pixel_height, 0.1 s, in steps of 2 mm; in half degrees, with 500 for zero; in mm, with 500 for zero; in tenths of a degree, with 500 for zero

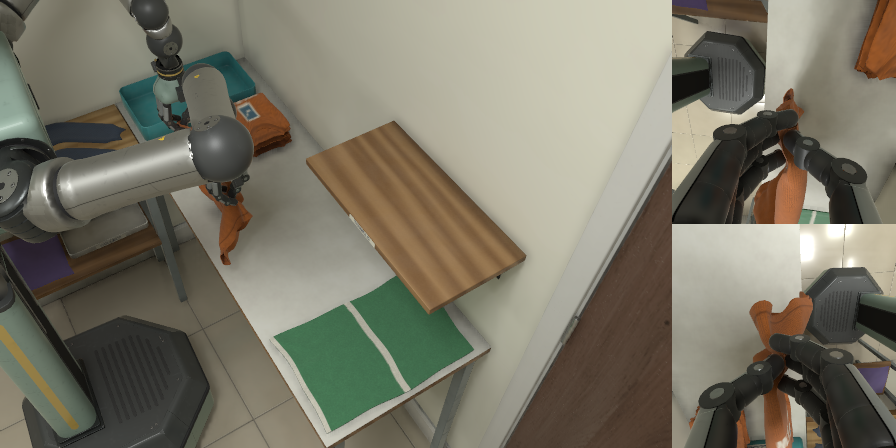R -232 1101 962, -2 100 -2, -85 -3 -52, 0, tips 0 -9 144, 23 -4 144, 0 8 149, -23 -2 145. L -371 1101 1192, -3 100 -3, 84 4 54, 1, tips 0 8 145, 23 3 144, 0 -11 148, -23 -3 146. Base. Camera 2130, 1 78 62, 100 -1 0

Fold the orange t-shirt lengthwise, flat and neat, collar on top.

R220192522499500501500t500511495i500500500m500487495r500498499 L173120523500500501499t500487494i500500500m500512496r500504498 B500500500
